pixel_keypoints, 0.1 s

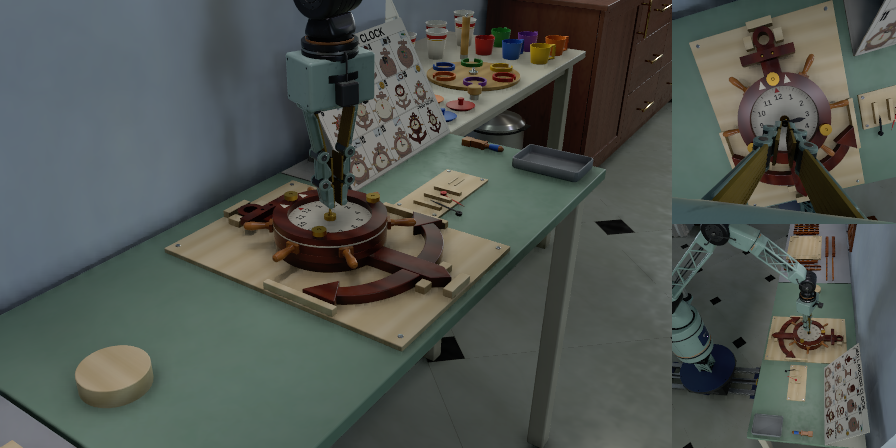R -5 -55 1287, 2 89 46, 86 -25 44, 11. Base. Camera 657, -1 -89 -46

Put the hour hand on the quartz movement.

R495355501491456503502452499 B500500500
